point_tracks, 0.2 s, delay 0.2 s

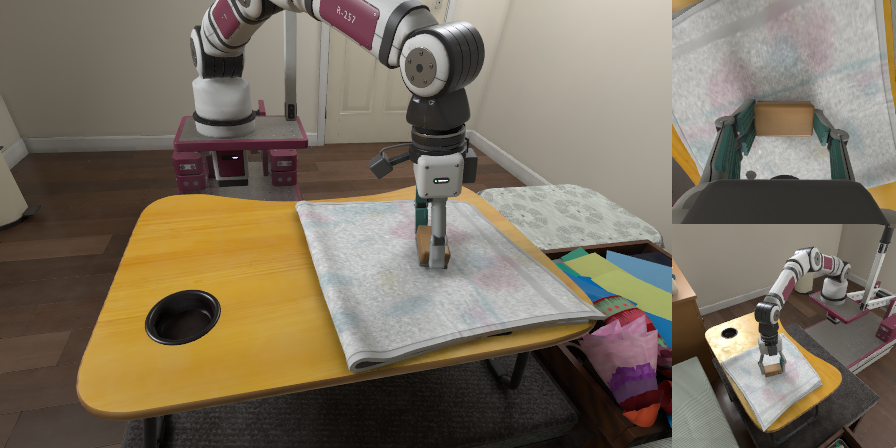R 143 24 528, 11 83 55, -9 56 -82, 69. Camera 600, 6 -82 -57
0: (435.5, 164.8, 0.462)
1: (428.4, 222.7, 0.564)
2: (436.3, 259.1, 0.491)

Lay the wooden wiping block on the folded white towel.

0: (434.0, 170.0, 0.466)
1: (427.6, 228.1, 0.565)
2: (434.5, 260.9, 0.499)
